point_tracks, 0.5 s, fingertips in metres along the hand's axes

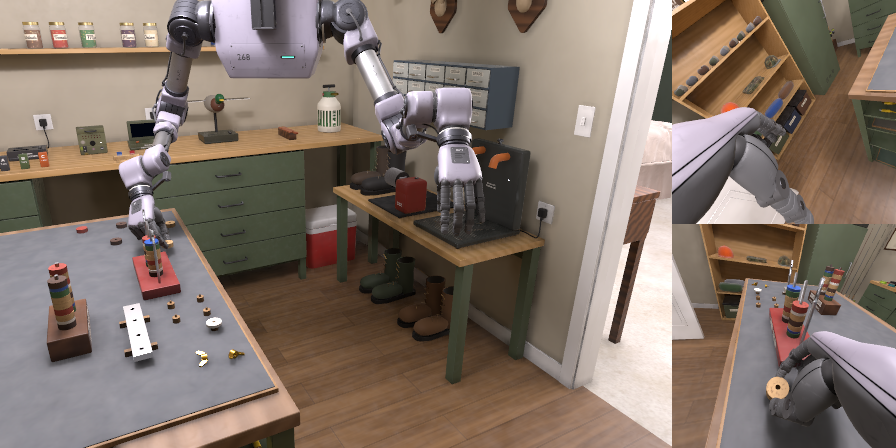R -477 49 1371, 42 84 35, -3 40 -92, 14, tips 14 26 124, 22 66 126, 5 43 68, -11 40 61, -27 38 55. L 213 -13 954, 0 93 36, 5 -36 93, 96, tips 15 12 123, 26 -105 124, 5 -106 125, -16 -106 122, -40 -102 103. Base. Camera 584, 0 -93 -36
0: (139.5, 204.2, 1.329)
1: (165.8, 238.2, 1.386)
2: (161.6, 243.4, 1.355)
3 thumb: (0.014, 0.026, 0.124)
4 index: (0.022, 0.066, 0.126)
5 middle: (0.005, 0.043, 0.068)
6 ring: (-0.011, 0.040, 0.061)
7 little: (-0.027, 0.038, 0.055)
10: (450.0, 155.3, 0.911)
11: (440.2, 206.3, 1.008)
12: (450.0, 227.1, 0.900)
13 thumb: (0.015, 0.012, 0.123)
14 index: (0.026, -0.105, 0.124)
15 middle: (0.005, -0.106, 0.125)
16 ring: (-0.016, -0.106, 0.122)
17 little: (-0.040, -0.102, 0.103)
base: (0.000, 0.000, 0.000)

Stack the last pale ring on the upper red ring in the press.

0: (105.2, 187.7, 1.233)
1: (133.9, 224.6, 1.294)
2: (132.5, 227.6, 1.276)
3 thumb: (0.015, 0.032, 0.124)
4 index: (0.021, 0.060, 0.125)
5 middle: (0.005, 0.044, 0.067)
6 ring: (-0.011, 0.041, 0.060)
7 little: (-0.027, 0.039, 0.055)
10: (450.0, 155.3, 0.911)
11: (440.1, 206.4, 1.008)
12: (449.9, 227.1, 0.899)
